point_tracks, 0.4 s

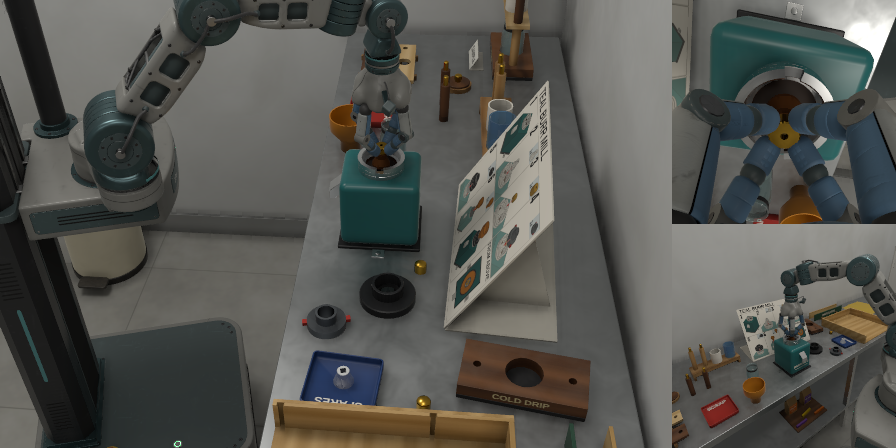R 84 -148 1518, 3 77 64, -76 -40 52, 17, tips 0 -18 155, 18 0 156, 0 18 156, -18 0 156. Base. Camera 1057, -3 -77 -64
0: (380.9, 85.8, 1.441)
1: (388.4, 146.3, 1.508)
2: (372.7, 139.3, 1.527)
3: (0.000, -0.018, 0.155)
4: (0.018, 0.000, 0.156)
5: (0.000, 0.018, 0.156)
6: (-0.018, 0.000, 0.156)
base: (0.000, 0.000, 0.000)

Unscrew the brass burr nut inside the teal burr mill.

0: (380.9, 84.3, 1.440)
1: (386.5, 141.3, 1.515)
2: (374.4, 141.5, 1.516)
3: (0.000, -0.003, 0.147)
4: (-0.007, 0.000, 0.141)
5: (0.000, -0.008, 0.140)
6: (0.008, 0.000, 0.140)
